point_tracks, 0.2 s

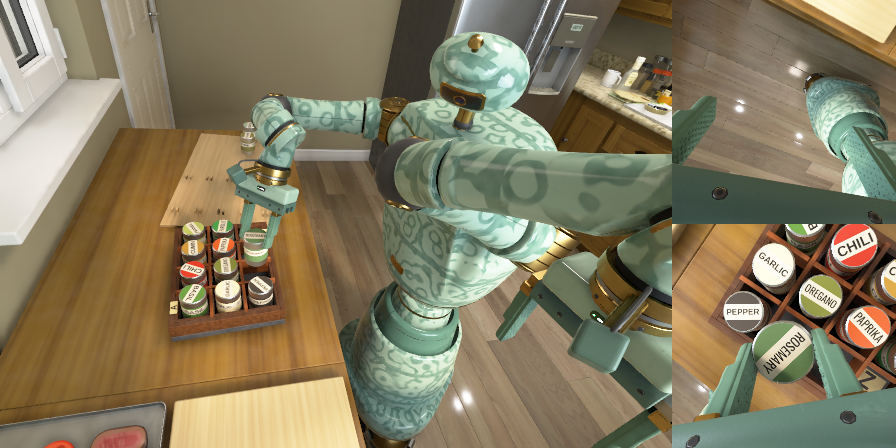R -161 26 724, -29 91 31, -88 -38 29, 46. L 213 153 351, -12 77 63, -40 -62 68, 110. Base. Camera 649, 13 -77 -63
0: (268.9, 179.7, 0.686)
1: (268.9, 242.4, 0.714)
2: (242.0, 229.6, 0.733)
10: (631.0, 301.5, 0.276)
11: (504.5, 325.2, 0.395)
12: (614.1, 448.2, 0.307)
base: (0.000, 0.000, 0.000)

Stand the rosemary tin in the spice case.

0: (269.1, 180.8, 0.688)
1: (267.0, 242.3, 0.717)
2: (244.2, 231.5, 0.733)
